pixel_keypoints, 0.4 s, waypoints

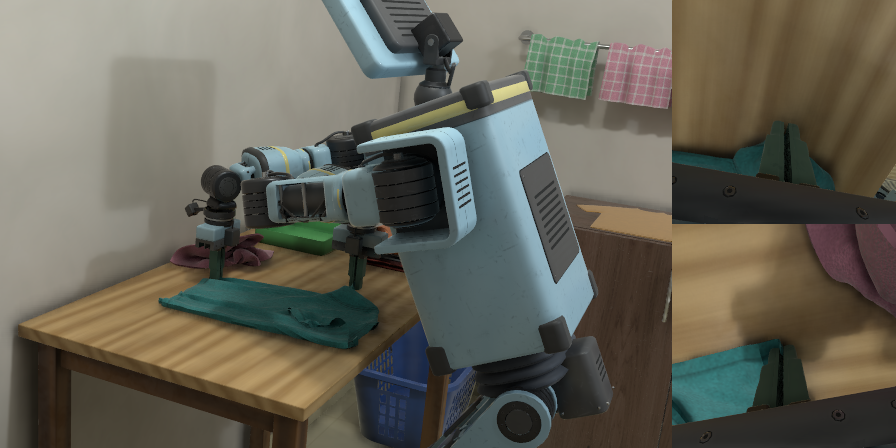R -265 113 1993, -8 96 26, 41 -20 89, 2. L 43 129 1968, -9 96 26, 91 18 -37, 3. Base. Camera 1461, 8 -96 -26

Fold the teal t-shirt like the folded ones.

R383499501378578502382575499 L523508500521588501515586500 B500500500
